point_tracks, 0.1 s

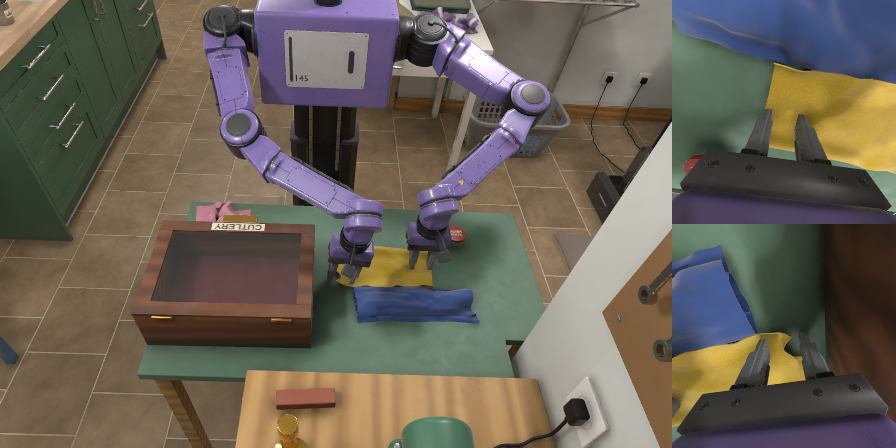R 13 124 1127, -21 66 72, -98 -14 -16, 42. L 211 96 1170, -4 68 73, -100 -3 -3, 33. Base. Camera 931, 4 -68 -73
0: (352.3, 243.0, 1.040)
1: (353.1, 276.4, 1.132)
2: (327.7, 273.1, 1.122)
10: (429.0, 229.5, 1.082)
11: (409.3, 261.4, 1.169)
12: (430.4, 262.0, 1.171)
base: (0.000, 0.000, 0.000)

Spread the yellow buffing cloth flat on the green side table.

0: (352.8, 243.3, 1.042)
1: (350.1, 276.3, 1.131)
2: (331.6, 274.0, 1.124)
10: (429.0, 229.6, 1.082)
11: (409.3, 261.6, 1.169)
12: (430.4, 262.1, 1.171)
